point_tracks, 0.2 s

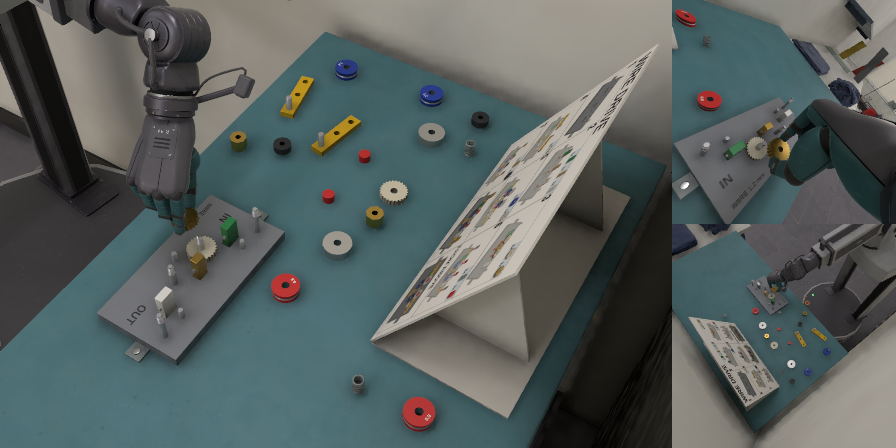R -199 -13 1050, 0 63 78, -18 77 -62, 10, tips 15 25 122, 15 68 123, 7 33 70, -8 28 64, -17 31 57. Base. Camera 890, 1 -63 -77
0: (168.0, 149.0, 0.957)
1: (186.4, 204.6, 1.059)
2: (179.6, 222.1, 1.041)
3: (0.015, 0.025, 0.122)
4: (0.015, 0.068, 0.123)
5: (0.007, 0.033, 0.070)
6: (-0.008, 0.028, 0.064)
7: (-0.017, 0.031, 0.057)
base: (0.000, 0.000, 0.000)

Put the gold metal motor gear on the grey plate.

0: (155.9, 170.5, 0.958)
1: (174.4, 227.4, 1.057)
2: (168.3, 238.9, 1.045)
3: (0.016, 0.044, 0.116)
4: (0.018, 0.049, 0.119)
5: (0.007, 0.032, 0.071)
6: (-0.008, 0.028, 0.063)
7: (-0.016, 0.031, 0.058)
